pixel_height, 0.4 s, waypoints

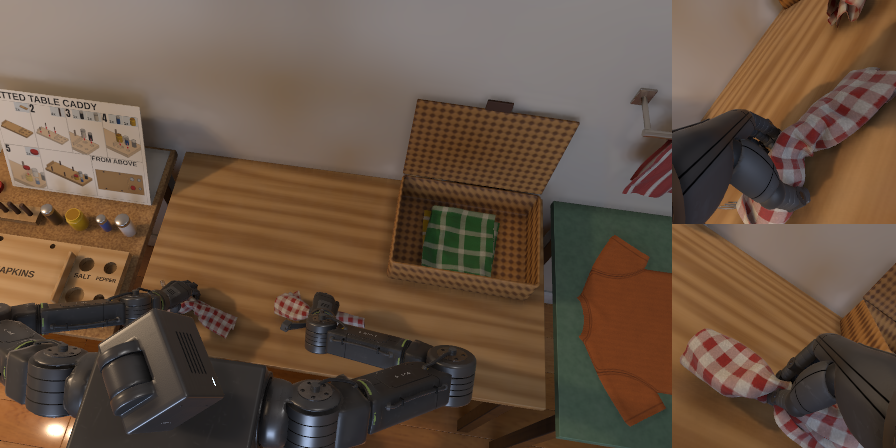R -44 1357 439, -17 98 4, 24 0 97, 0, tips 14 29 105, 18 42 106, 3 41 106, -11 39 102, -23 40 92. L -383 1404 473, 0 100 0, -59 0 -81, 51, tips 13 -8 104, 17 -72 106, 3 -71 105, -10 -71 102, -23 -70 92. Base. Camera 1420, 1 89 45, 100 -1 0

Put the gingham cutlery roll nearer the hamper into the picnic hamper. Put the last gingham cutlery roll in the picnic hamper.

R314311064t504536480i497479489m502489493r500500500l500500500 L186304017500500500487t500493500i500507500m500508500r500508500l499508500 B500500500
